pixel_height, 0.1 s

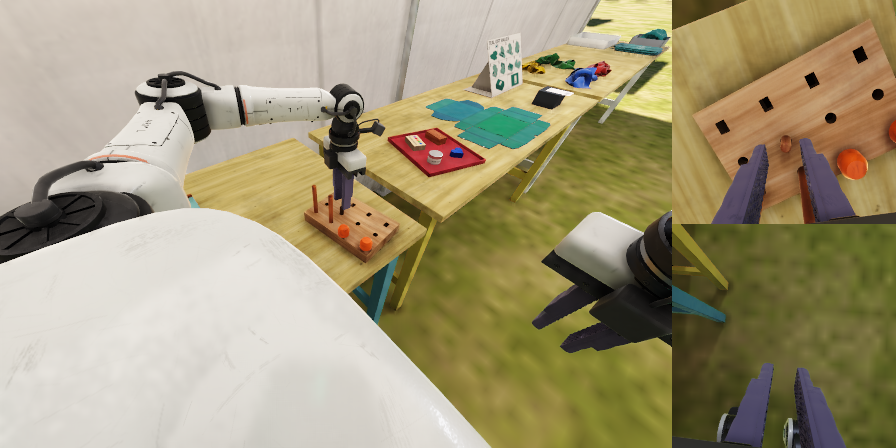R 283 314 118, 18 98 12, 57 0 -82, 23. L 17 442 523, -1 100 1, 47 2 -88, 34. Base. Head 52 46. Camera 528, 0 72 70, 100 0 0

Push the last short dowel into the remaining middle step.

R558329214 L341205064 E499500
